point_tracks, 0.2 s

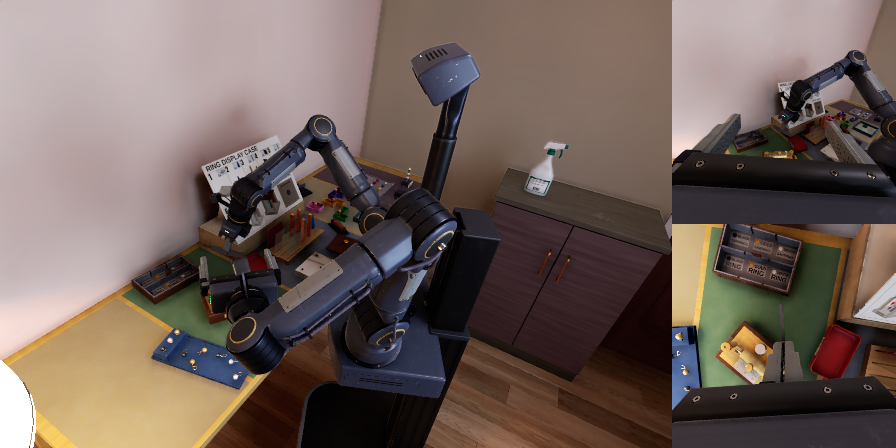R -341 69 1222, -41 71 58, 27 -51 82, 2. L -193 70 753, -34 -48 81, 94 -10 33, 110. Base. Camera 1779, 10 -83 -54
0: (236.9, 217.8, 1.152)
1: (225.2, 246.9, 1.213)
2: (228.7, 242.9, 1.231)
10: (244.8, 298.4, 0.656)
11: (268.9, 254.8, 0.774)
12: (200.6, 263.5, 0.731)
base: (0.000, 0.000, 0.000)

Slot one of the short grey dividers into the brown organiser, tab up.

0: (218.3, 223.1, 1.148)
1: (207.6, 250.8, 1.213)
2: (211.6, 247.4, 1.229)
10: (244.9, 298.4, 0.656)
11: (269.0, 254.8, 0.774)
12: (200.6, 263.4, 0.731)
